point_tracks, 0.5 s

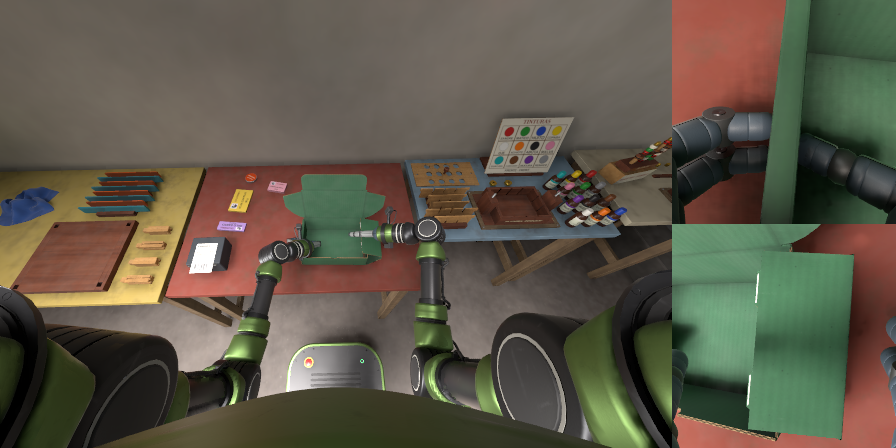R 128 37 872, -30 6 95, 95 1 31, 126, tips 0 -75 145, 12 74 146, -12 74 147. L -126 71 970, -4 -10 99, 100 -1 3, 9, tips 0 13 125, 12 -13 128, -12 -14 128. Base. Camera 882, 0 -53 -85
0: (387.9, 232.4, 0.758)
1: (351.8, 233.3, 0.850)
2: (388.8, 233.1, 0.895)
3: (0.000, -0.075, 0.145)
4: (0.012, 0.074, 0.146)
5: (-0.012, 0.074, 0.147)
10: (300.2, 246.8, 0.851)
11: (307.1, 240.8, 0.971)
12: (299.7, 240.9, 0.970)
13: (0.000, 0.013, 0.125)
14: (0.012, -0.013, 0.128)
15: (-0.012, -0.014, 0.128)
base: (0.000, 0.000, 0.000)

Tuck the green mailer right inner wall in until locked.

0: (392.3, 233.0, 0.761)
1: (353.5, 233.6, 0.842)
2: (388.4, 233.3, 0.900)
3: (0.000, -0.075, 0.146)
10: (300.5, 248.8, 0.859)
11: (308.3, 241.8, 0.978)
12: (299.1, 241.9, 0.977)
13: (0.000, 0.018, 0.129)
14: (0.012, -0.016, 0.130)
15: (-0.012, -0.017, 0.130)
